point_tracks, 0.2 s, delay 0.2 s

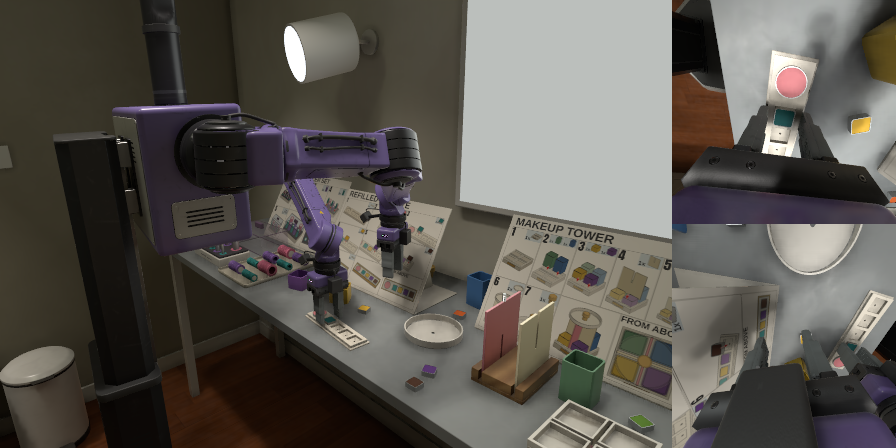R 151 121 1183, 4 96 28, -51 26 -82, 50. L -18 234 1144, 4 96 28, 84 -18 52, 44. Base. Camera 570, -4 -96 -28
0: (391.7, 225.1, 1.150)
1: (396.9, 263.8, 1.212)
2: (386.2, 272.7, 1.155)
10: (326.2, 270.5, 1.111)
11: (338.4, 310.3, 1.160)
12: (317.5, 317.4, 1.128)
base: (0.000, 0.000, 0.000)

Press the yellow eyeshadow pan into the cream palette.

0: (376.2, 239.8, 1.159)
1: (381.8, 277.9, 1.219)
2: (371.3, 286.7, 1.166)
10: (306.3, 244.9, 1.159)
11: (318.9, 284.2, 1.208)
12: (298.2, 290.2, 1.176)
